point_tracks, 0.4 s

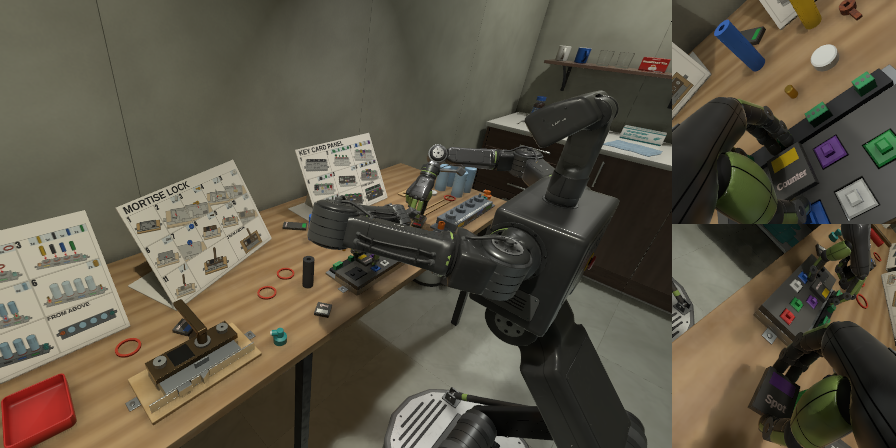R 297 -31 1300, -7 87 49, -59 37 -72, 39, tips 16 20 124, 24 74 125, 7 74 125, -10 43 56, -22 41 51. L 94 106 1139, -3 85 53, 69 40 -61, 49, tips 15 -15 124, 24 -79 125, 6 -79 125, -10 -41 61, -21 -39 55. Base. Camera 703, 7 -86 -50
0: (423.9, 183.6, 1.241)
1: (420.9, 211.5, 1.322)
2: (414.1, 217.2, 1.279)
3: (0.016, 0.020, 0.124)
4: (0.024, 0.074, 0.125)
5: (0.007, 0.074, 0.125)
6: (-0.010, 0.043, 0.056)
7: (-0.022, 0.041, 0.051)
10: (367.7, 224.2, 1.075)
11: (373.0, 261.6, 1.118)
12: (356.8, 251.6, 1.160)
13: (0.015, -0.015, 0.124)
14: (0.024, -0.079, 0.125)
15: (0.006, -0.079, 0.125)
16: (-0.010, -0.041, 0.061)
17: (-0.021, -0.039, 0.055)
base: (0.000, 0.000, 0.000)

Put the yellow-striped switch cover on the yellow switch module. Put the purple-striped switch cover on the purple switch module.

0: (415.3, 187.3, 1.204)
1: (413.9, 217.3, 1.274)
2: (404.5, 220.0, 1.253)
3: (0.018, 0.042, 0.119)
4: (0.022, 0.065, 0.123)
5: (0.006, 0.062, 0.122)
7: (-0.021, 0.041, 0.052)
10: (368.4, 217.3, 1.060)
11: (373.9, 255.5, 1.102)
12: (357.2, 245.5, 1.144)
16: (-0.010, -0.041, 0.064)
17: (-0.021, -0.039, 0.059)
